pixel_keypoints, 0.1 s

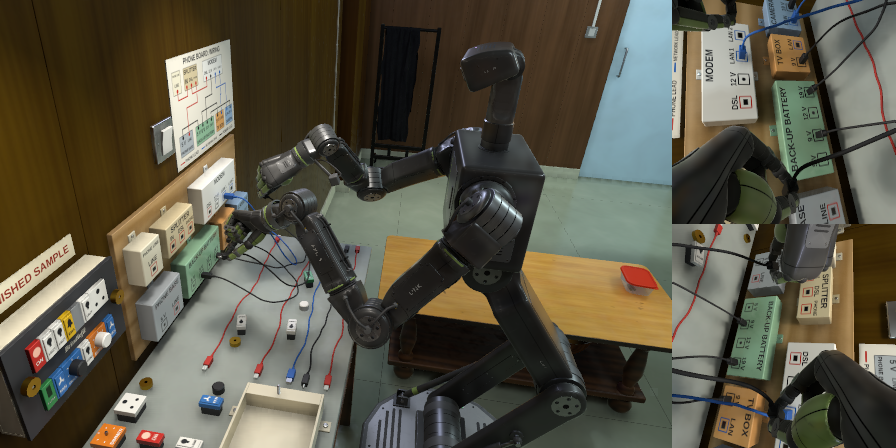R -193 -84 1311, -52 44 74, -68 32 -66, 2, tips 14 34 125, 16 58 126, 6 45 63, -10 43 57, -22 41 52. L -246 68 1133, -66 75 4, 45 43 -78, 1, tips 14 -36 124, 16 -59 125, 7 -45 63, -10 -43 56, -22 -42 51. Base. Camera 794, 5 -88 -46

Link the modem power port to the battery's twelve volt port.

R440410486420447478417449482t502519494i503483494m500500500r500500500l500500500 L424480511391535523391531519t501487496i502513496m500500500r500500500l500500500 B500500500
